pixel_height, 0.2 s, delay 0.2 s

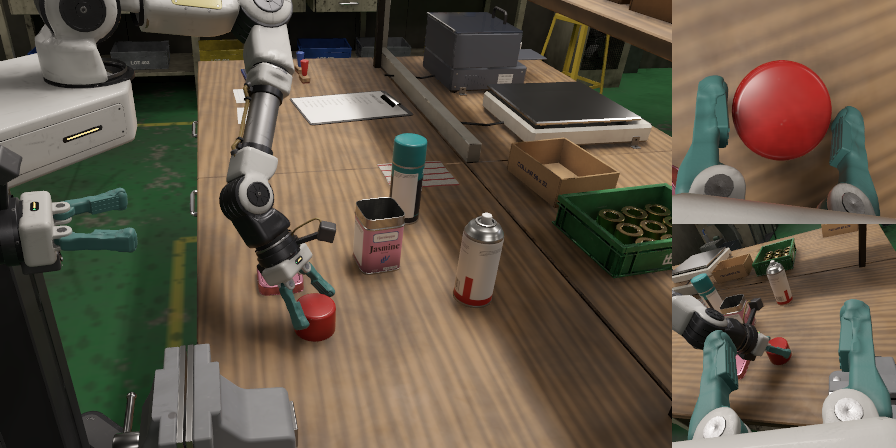R -216 324 538, 92 7 39, 39 1 -92, 72. L -16 581 721, 53 81 -26, -44 0 -90, 72. Camera 624, 2 52 86, 100 -3 0

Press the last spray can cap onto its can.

R119218300500500500500 L313303046500500500484
